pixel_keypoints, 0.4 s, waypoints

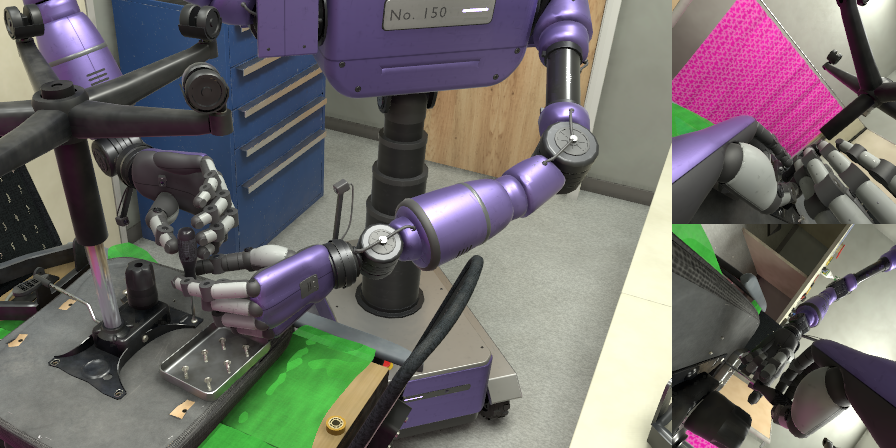R -261 35 1291, 11 55 -83, 99 -2 12, 26, tips 25 59 216, 37 111 220, 7 111 220, -22 104 212, -48 108 191. L -250 94 1312, -96 -3 28, 26 -49 83, 15, tips 26 -55 218, 36 -116 220, 3 -75 128, -18 -70 115, -37 -69 104. Camera 1605, 2 -86 -52

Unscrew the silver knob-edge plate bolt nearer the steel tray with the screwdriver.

R355476501343531502360529501t512527491i499483495m500491497r500500500 L422582500361573496357582505t503469491i502526491m501501493r500499493l501499495
